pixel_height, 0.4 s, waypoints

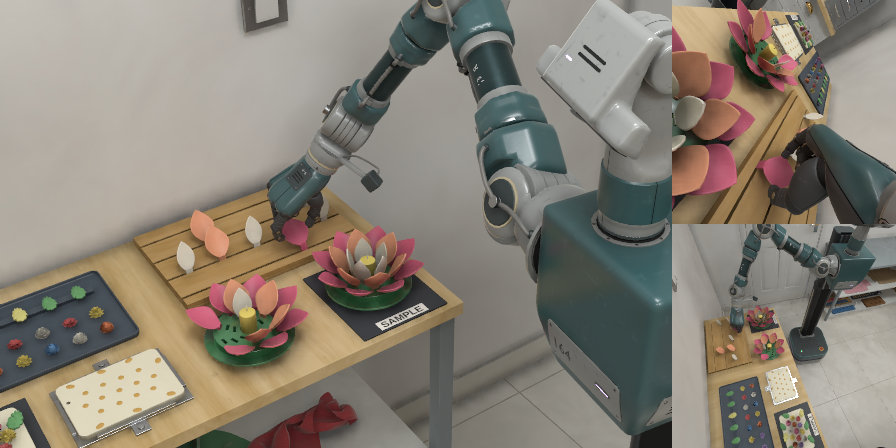R -118 984 1410, -10 94 32, -84 9 -53, 27, tips 15 18 124, 15 75 125, 7 45 64, -10 42 57, -22 41 52. Base. Camera 1035, -3 57 82, 100 5 0

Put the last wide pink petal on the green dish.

R290195123501496501485t500507499i500493499m500500500r500500500l501500500 B500500500
